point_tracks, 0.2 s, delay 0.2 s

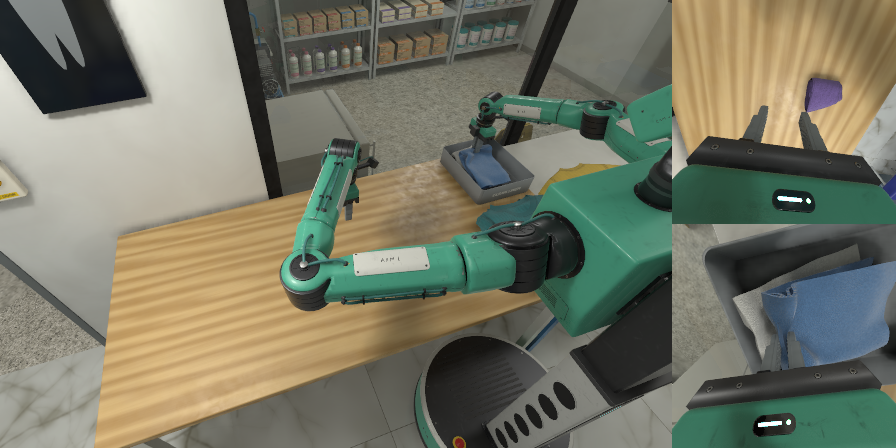R 593 -320 1489, 2 66 75, 31 71 -63, 11. L 28 -42 1060, 3 67 74, 30 70 -65, 46. Base. Camera 990, -2 -67 -74
0: (483.1, 122.8, 1.399)
1: (472.9, 145.5, 1.499)
2: (476.9, 149.6, 1.480)
10: (343.7, 178.5, 0.971)
11: (347.8, 216.6, 1.038)
12: (340.9, 201.8, 1.081)
base: (0.000, 0.000, 0.000)

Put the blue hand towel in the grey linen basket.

0: (481.8, 124.6, 1.410)
1: (472.0, 147.2, 1.509)
2: (475.4, 150.8, 1.492)
